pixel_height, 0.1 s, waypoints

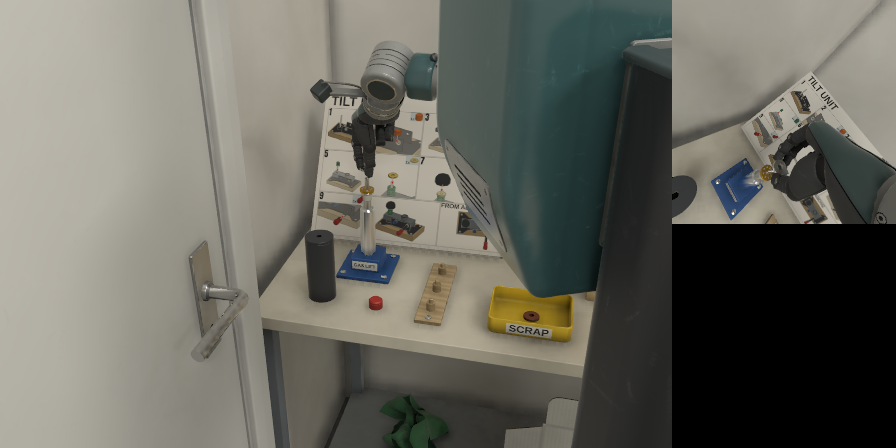R 35 455 1111, -1 100 3, -16 -3 99, 16, tips 15 28 125, 24 59 125, 7 59 126, -10 43 58, -22 41 53. Base. Camera 666, -2 46 89, 100 4 0

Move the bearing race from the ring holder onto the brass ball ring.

R366168203500500501485t501509498i499496499m500498499r501499501l501500501 B500500500
